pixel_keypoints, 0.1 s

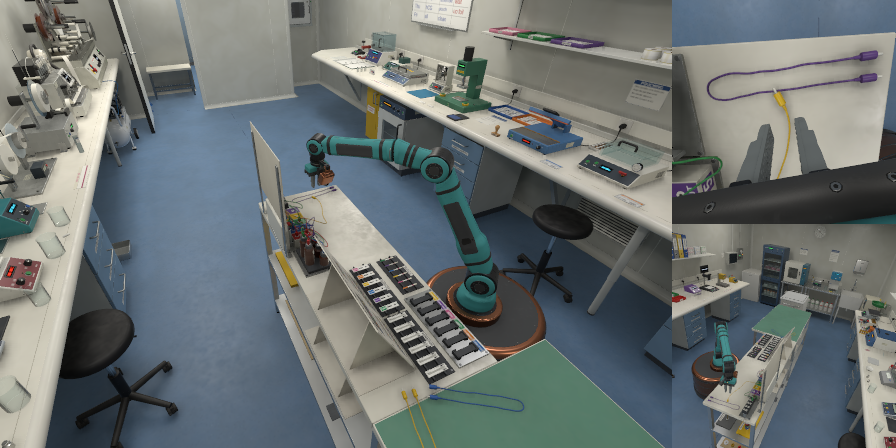R -100 -201 1786, -7 75 66, 83 -33 46, 24. Camera 981, -1 -81 -59

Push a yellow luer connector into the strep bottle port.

R481414508474445507481440511
